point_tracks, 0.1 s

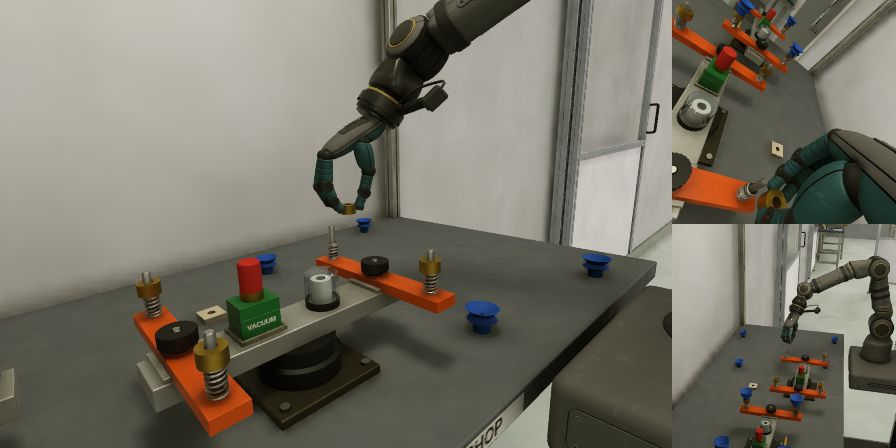R 15 -28 514, 6 97 24, -98 10 -15, 15, tips 13 24 104, 18 50 105, 3 52 105. Base. Camera 247, -6 -97 -23
0: (340.8, 108.4, 0.486)
1: (358.8, 201.0, 0.517)
2: (333.3, 203.4, 0.512)
3: (0.013, 0.024, 0.104)
4: (0.018, 0.050, 0.105)
5: (0.003, 0.052, 0.105)
base: (0.000, 0.000, 0.000)

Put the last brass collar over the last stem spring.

0: (323.3, 109.3, 0.475)
1: (336.7, 204.4, 0.505)
2: (321.5, 205.7, 0.502)
3: (0.014, 0.032, 0.102)
4: (0.018, 0.045, 0.103)
5: (0.004, 0.048, 0.103)
